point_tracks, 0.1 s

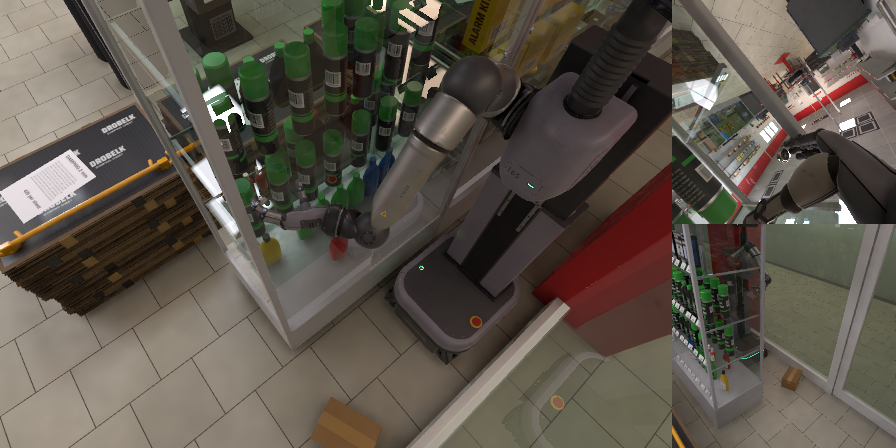R -116 -57 783, -58 -70 41, -81 50 -30, 81, tips 13 -10 103, 18 89 104, 3 90 105, -11 90 102. Camera 1496, 0 -50 -86
0: (310.5, 237.6, 0.733)
1: (298.3, 182.9, 0.798)
2: (255.2, 206.8, 0.768)
3: (0.013, -0.010, 0.103)
4: (0.018, 0.089, 0.104)
5: (0.003, 0.090, 0.105)
6: (-0.011, 0.090, 0.102)

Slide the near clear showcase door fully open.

0: (309.4, 236.8, 0.734)
1: (297.3, 182.3, 0.799)
2: (254.3, 206.2, 0.769)
